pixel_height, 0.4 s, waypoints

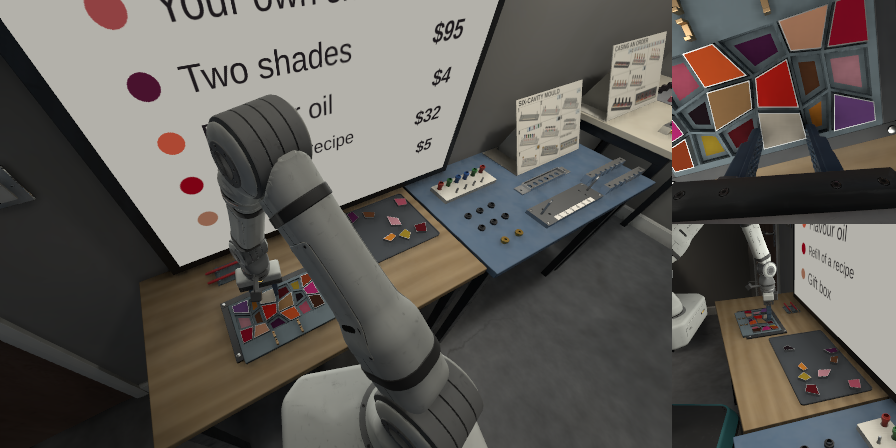R -202 750 405, -1 100 0, -96 0 -29, 47. Base. Camera 774, 0 74 67, 100 0 0

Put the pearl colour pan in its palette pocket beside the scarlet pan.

R265292023499501499515 B500500500
